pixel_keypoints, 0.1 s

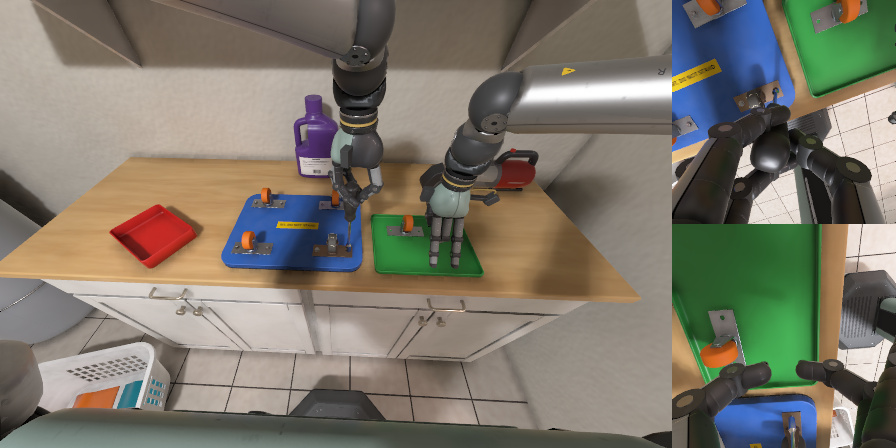R 237 18 555, -1 68 74, -5 73 -68, 20, tips 0 -20 129, 23 100 132, 0 18 131, -23 101 131. L 43 -62 475, 5 67 74, 88 32 -35, 24, tips 0 10 144, 23 -4 147, 0 -31 146, -23 9 141. Base. Camera 541, 0 -68 -74

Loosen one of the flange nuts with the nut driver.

R613453500t500500499i500504496m500500500r500503497 L522375505527453522513453493t500484492i500501500m500524492r500499501 B500500500
